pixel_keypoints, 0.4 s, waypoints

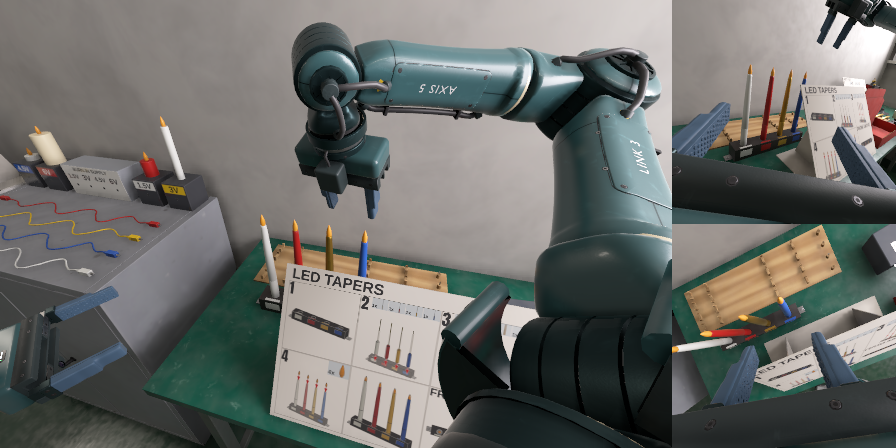R 25 -31 434, 17 57 81, 90 25 -37, 58. L -336 145 413, 80 -39 45, 59 49 -63, 110. Base. Head -39 34. Camera 613, 0 -83 -56

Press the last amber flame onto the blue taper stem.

R503366483490456484539474478 L168719500 B500500500
